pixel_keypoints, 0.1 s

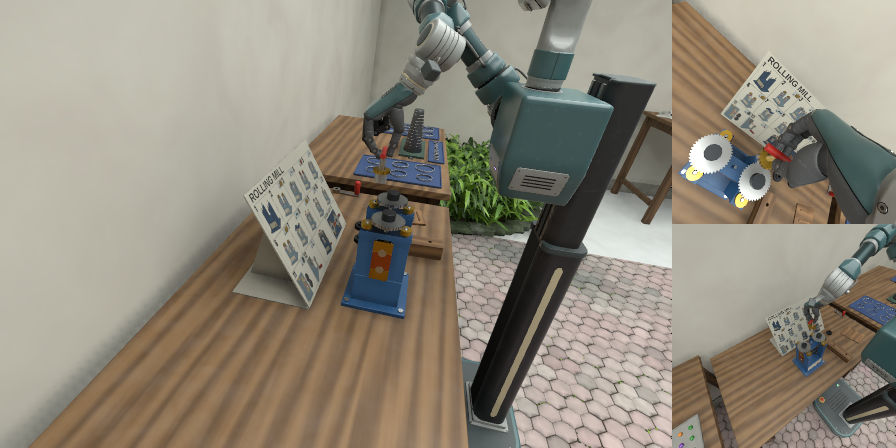R 102 -155 796, 8 86 50, -98 -1 18, 7, tips 16 36 124, 23 58 125, 7 57 126, -10 43 56, -22 42 51. Base. Camera 1362, 8 -87 -49

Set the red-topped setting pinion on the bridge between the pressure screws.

R554330486558416488548416486t500519493i498492497m499487493r500500500l500500500 B500500500
